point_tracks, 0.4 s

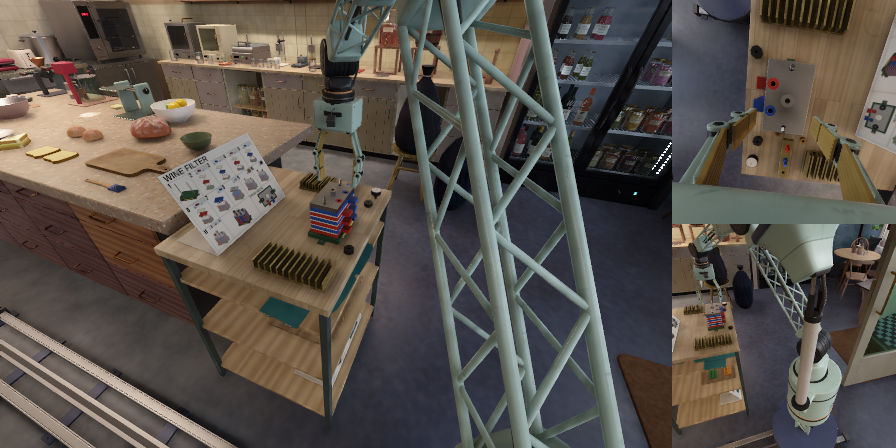R 6 -154 935, 0 80 60, -92 -24 31, 107. Base. Head -16 37. Camera 1465, 0 -80 -60
0: (337.1, 140.0, 0.862)
1: (355.2, 179.5, 0.915)
2: (319.3, 172.4, 0.954)
base: (0.000, 0.000, 0.000)
head: (-0.286, 0.643)

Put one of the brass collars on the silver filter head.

0: (348.2, 140.7, 0.939)
1: (358.9, 176.0, 0.998)
2: (335.9, 171.5, 1.025)
head: (-0.284, 0.643)
